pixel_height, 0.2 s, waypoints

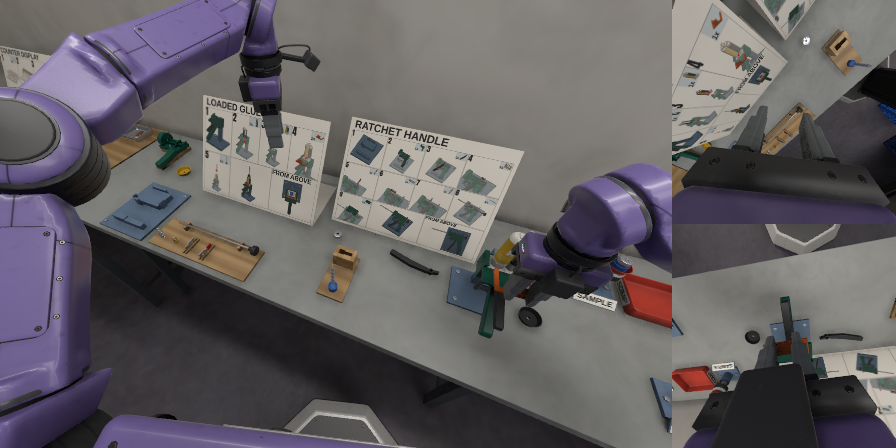R 315 410 195, 1 100 -1, -93 2 35, 23. L -127 296 501, 0 100 0, 13 0 -99, 46. Base. Camera 607, 0 76 65, 100 0 0

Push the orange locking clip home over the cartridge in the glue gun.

R512291184501505502477 L276134312 B500500500
